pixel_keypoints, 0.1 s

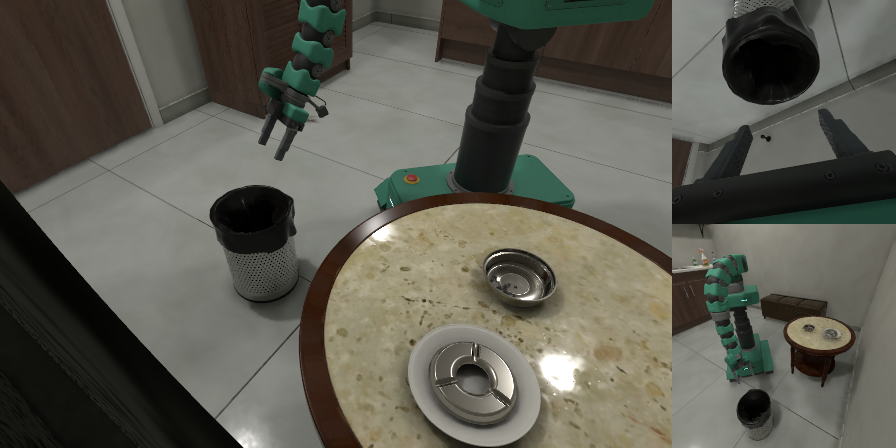R -161 -190 1001, -45 83 32, 55 54 -64, 80. Camera 976, -3 -74 -67

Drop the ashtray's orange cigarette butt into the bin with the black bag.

done
